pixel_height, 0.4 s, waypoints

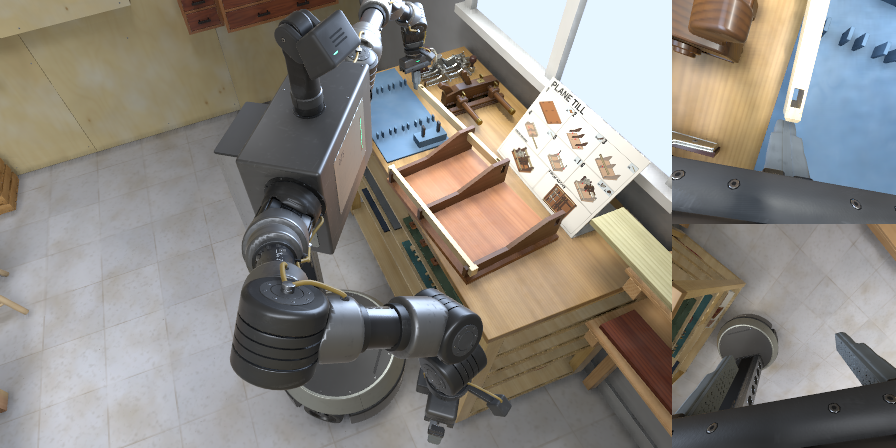R 107 876 255, 0 100 0, -30 0 -95, 110. L 211 1133 1530, 10 98 -19, -90 0 -43, 0. Base. Camera 1216, -7 79 61, 100 9 0

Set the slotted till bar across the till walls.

R439403341 L417086084500500500500 B500500500
